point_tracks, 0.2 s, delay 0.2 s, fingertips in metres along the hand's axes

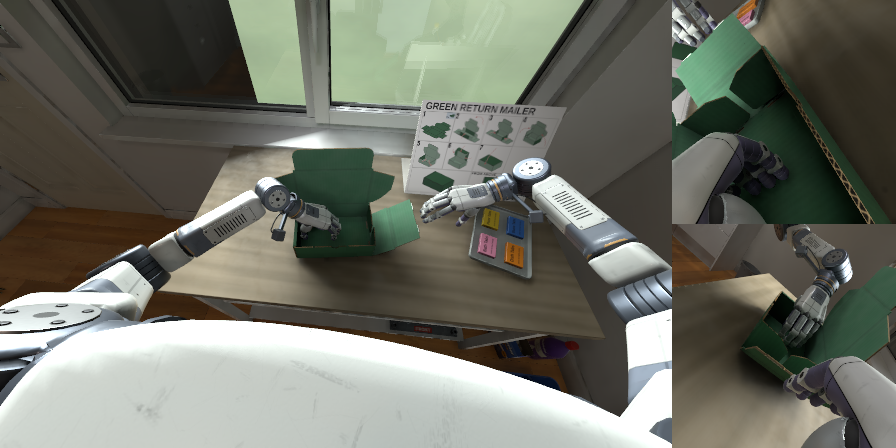R 312 -9 662, -29 53 80, -96 -13 -26, 96, tips 15 -12 123, 21 104 125, 4 106 125, -13 106 122, -27 100 105. L -51 38 715, 0 52 86, -100 3 -2, 73, tips 15 -3 124, 21 -90 126, 4 -91 125, -12 -91 121, -27 -92 108. Base. Head 10 57. Camera 1377, 0 -55 -84
0: (473.7, 194.0, 0.566)
1: (458.0, 222.4, 0.677)
2: (424.9, 217.3, 0.647)
3 thumb: (0.015, -0.012, 0.123)
4 index: (0.021, 0.104, 0.125)
5 middle: (0.004, 0.106, 0.125)
6 ring: (-0.013, 0.106, 0.122)
7 little: (-0.027, 0.100, 0.105)
10: (316.2, 214.1, 0.613)
11: (304.1, 235.5, 0.714)
12: (333.5, 234.7, 0.716)
13 thumb: (0.015, -0.003, 0.124)
14 index: (0.021, -0.090, 0.126)
15 middle: (0.004, -0.091, 0.125)
16 ring: (-0.012, -0.091, 0.121)
17 little: (-0.027, -0.092, 0.108)
base: (0.000, 0.000, 0.000)
head: (0.172, 0.995)

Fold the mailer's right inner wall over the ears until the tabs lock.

0: (467.4, 197.5, 0.583)
1: (448.1, 224.6, 0.690)
2: (423.5, 220.0, 0.664)
3 thumb: (0.015, 0.007, 0.125)
4 index: (0.021, 0.090, 0.126)
5 middle: (0.004, 0.091, 0.125)
6 ring: (-0.013, 0.092, 0.122)
7 little: (-0.028, 0.092, 0.109)
10: (318.6, 217.2, 0.627)
11: (303.3, 237.7, 0.726)
12: (334.3, 237.4, 0.732)
14 index: (0.020, -0.104, 0.123)
15 middle: (0.005, -0.090, 0.125)
16 ring: (-0.012, -0.091, 0.122)
head: (0.174, 0.993)
